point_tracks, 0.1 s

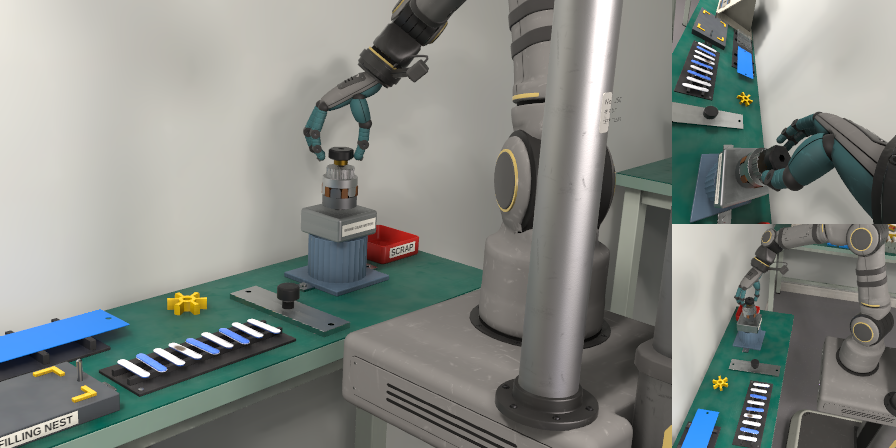R 5 -101 1334, -3 96 28, -100 -1 -6, 40, tips 13 12 105, 20 65 105, 5 65 105. Base. Camera 1264, 3 -96 -28
0: (340.9, 65.3, 1.300)
1: (359.4, 151.5, 1.335)
2: (317.0, 150.8, 1.332)
3: (0.013, 0.012, 0.105)
4: (0.020, 0.065, 0.105)
5: (0.005, 0.065, 0.105)
base: (0.000, 0.000, 0.000)

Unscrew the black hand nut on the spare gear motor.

0: (341.0, 65.2, 1.300)
1: (356.9, 153.7, 1.320)
2: (320.3, 148.4, 1.348)
3: (0.012, 0.013, 0.105)
